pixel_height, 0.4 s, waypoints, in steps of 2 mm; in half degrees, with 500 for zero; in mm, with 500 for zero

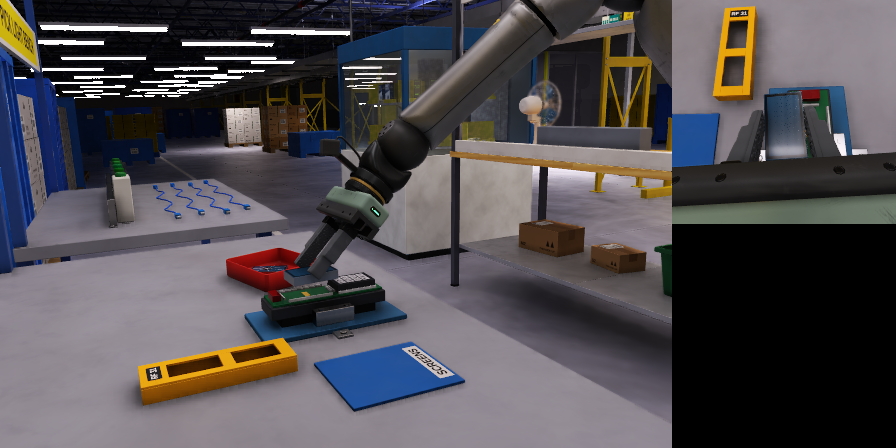R -43 213 751, -63 71 -31, -44 0 90, 39. Camera 1161, -1 20 98, 100 4 0

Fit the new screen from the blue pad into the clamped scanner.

R304268466500507500496
